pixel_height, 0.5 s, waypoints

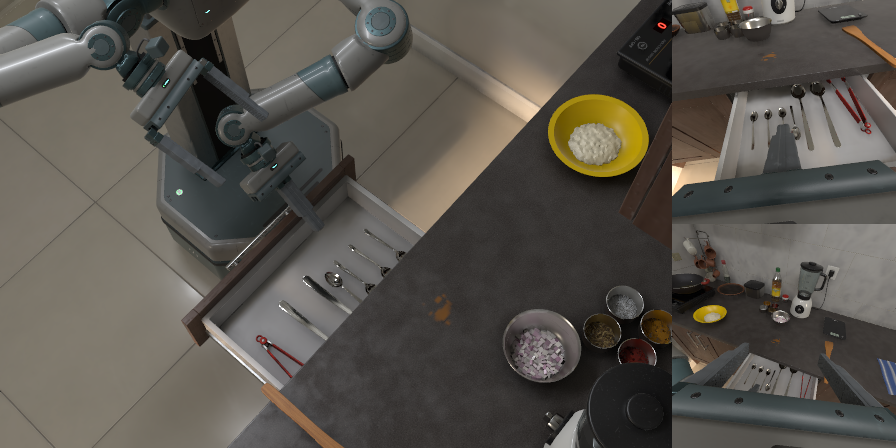R -232 1167 751, 73 56 -38, -46 0 -89, 128. L -139 1542 798, 56 65 -51, -67 -1 -75, 0. Camera 1688, -6 89 46, 100 6 0

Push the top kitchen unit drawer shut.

R238145521500500500500 L297167138510499509501
